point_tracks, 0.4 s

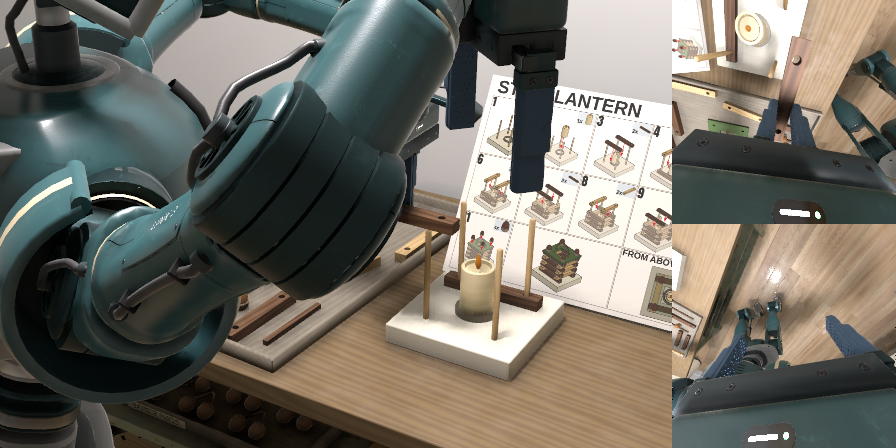R 109 -58 783, 1 90 44, 26 42 -87, 110. L 80 -27 1410, -1 90 44, -54 37 -75, 19. Base. Camera 799, -1 -90 -44
0: (500.1, -31.8, 0.730)
1: (457.1, 108.7, 0.839)
2: (529.1, 175.4, 0.726)
10: (401.2, 111.4, 1.357)
11: (390.5, 206.7, 1.395)
12: (405.8, 195.8, 1.424)
base: (0.000, 0.000, 0.000)

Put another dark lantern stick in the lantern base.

0: (500.4, -31.2, 0.730)
1: (457.2, 109.1, 0.839)
2: (529.2, 176.0, 0.726)
10: (452.1, 129.0, 1.330)
11: (443.6, 222.8, 1.375)
12: (451.1, 216.8, 1.390)
